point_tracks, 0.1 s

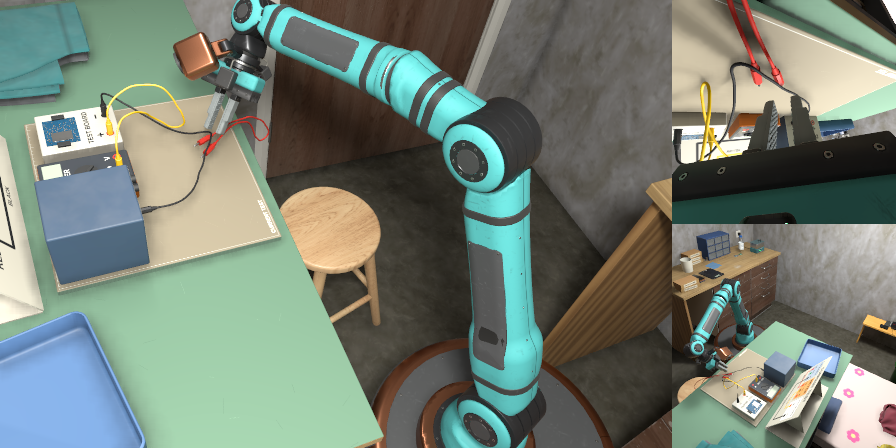R -240 -197 1304, -40 90 17, 88 43 -19, 17. Camera 986, 14 -62 -77
0: (237.3, 68.1, 1.284)
1: (206.8, 120.8, 1.308)
2: (222.6, 128.4, 1.301)

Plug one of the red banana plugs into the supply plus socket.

0: (240.8, 66.8, 1.295)
1: (210.4, 119.1, 1.319)
2: (226.2, 126.6, 1.312)
